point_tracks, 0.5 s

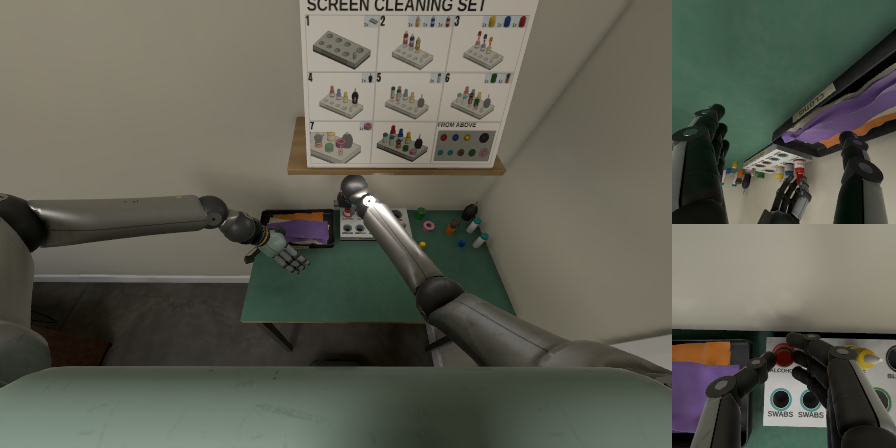R 48 -75 899, -1 12 99, 100 -9 2, 16, tips 0 -17 145, 23 12 146, 0 16 147, -23 15 147. L -149 83 788, 39 33 86, -52 -69 50, 126, tips 0 75 145, 23 -74 147, 0 -74 147, -23 -74 147. Base. Head 0 54. Camera 784, 0 -58 -81
0: (350.1, 195.9, 0.780)
1: (343.0, 203.6, 0.899)
2: (352.4, 202.8, 0.900)
3: (0.000, -0.017, 0.145)
4: (0.023, 0.012, 0.146)
5: (0.000, 0.016, 0.147)
6: (-0.023, 0.015, 0.147)
10: (267.1, 238.3, 0.685)
11: (281.3, 232.5, 0.824)
12: (300.0, 265.3, 0.751)
13: (0.000, 0.075, 0.145)
14: (0.023, -0.074, 0.147)
15: (0.000, -0.074, 0.147)
16: (-0.023, -0.074, 0.147)
base: (0.000, 0.000, 0.000)
head: (0.001, 0.948)

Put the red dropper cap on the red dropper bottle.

0: (350.1, 196.2, 0.782)
1: (345.0, 203.7, 0.901)
2: (350.4, 203.2, 0.902)
3: (0.000, -0.016, 0.145)
5: (0.000, 0.015, 0.147)
10: (267.1, 238.3, 0.685)
11: (281.3, 232.5, 0.824)
12: (300.0, 265.4, 0.751)
15: (0.000, -0.073, 0.147)
